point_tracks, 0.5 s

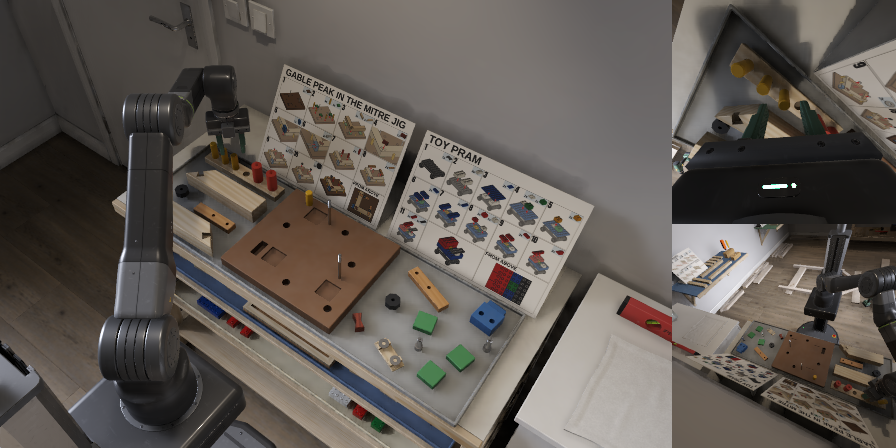R -286 -208 1675, 0 66 75, 99 -11 9, 45. Base. Camera 1226, 0 -66 -75
0: (225.8, 113.4, 1.585)
1: (219.7, 149.0, 1.672)
2: (243.6, 146.7, 1.678)
base: (0.000, 0.000, 0.000)

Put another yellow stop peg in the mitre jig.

0: (227.4, 123.6, 1.609)
1: (221.3, 158.1, 1.696)
2: (244.8, 155.8, 1.702)
